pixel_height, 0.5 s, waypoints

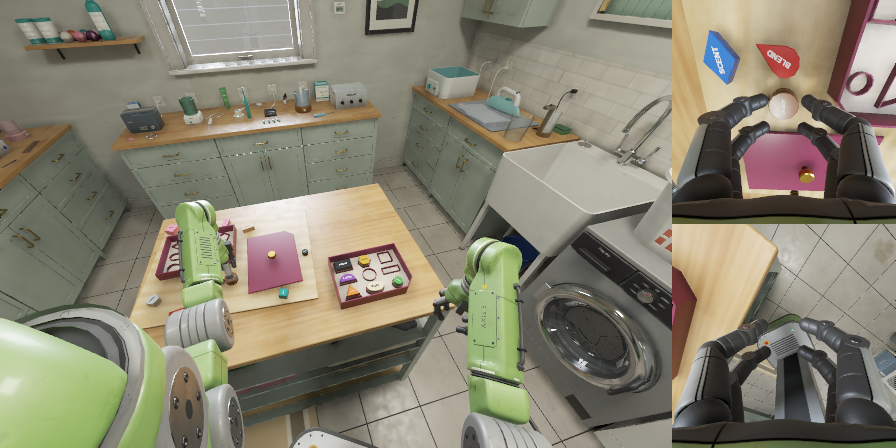R 301 656 298, 0 100 0, 75 0 -66, 34, tips 18 -25 147, 18 25 147, -18 24 146, -18 -25 146. L -370 687 472, 1 100 0, -29 0 96, 36, tips 19 27 147, 18 -26 147, -18 -25 146, -18 25 146. Base. Head 15 45. Camera 743, -1 70 71, 100 2 0

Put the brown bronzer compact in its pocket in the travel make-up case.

R452317087500500500501t500500500i500500500m500500500r500500500 L229276032500499500503t500502500i500497500m500498500r500502500 B500500500
